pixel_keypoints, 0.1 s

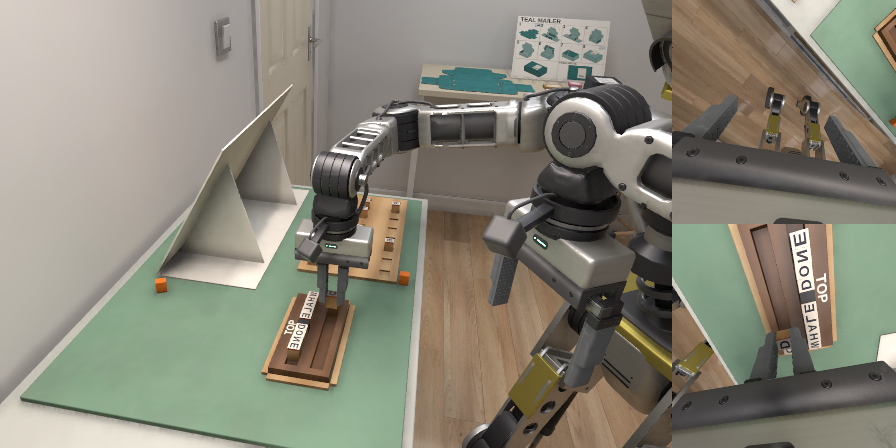R -6 113 808, -3 87 50, -98 -12 15, 17. L 198 105 502, -3 87 49, -33 -48 82, 110. Base. Camera 570, 3 -87 -49

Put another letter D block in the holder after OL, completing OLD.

R498515506502612507489609504 L728500500 B500500500
